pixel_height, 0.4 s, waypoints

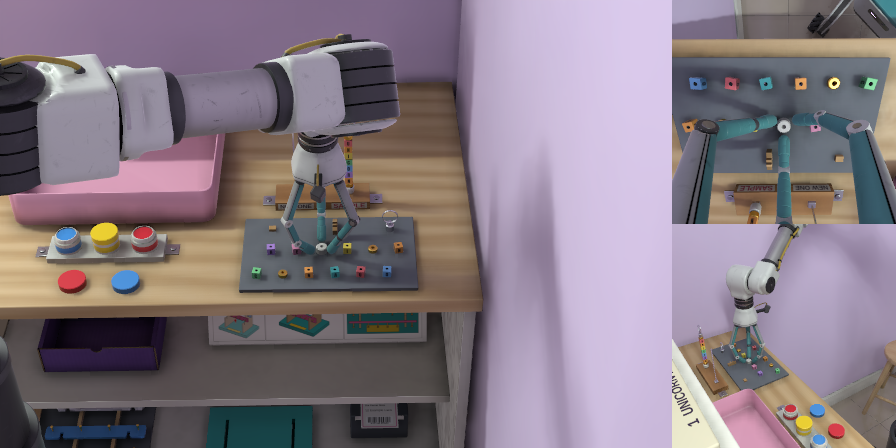R -47 1204 1330, 0 100 0, -87 0 50, 23, tips 0 -17 199, 16 9 199, -15 9 199. Base. Camera 1231, -1 66 75, 100 2 0

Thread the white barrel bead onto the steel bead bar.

R321245021500500500493t500503500i496498500m503498499 B500500500
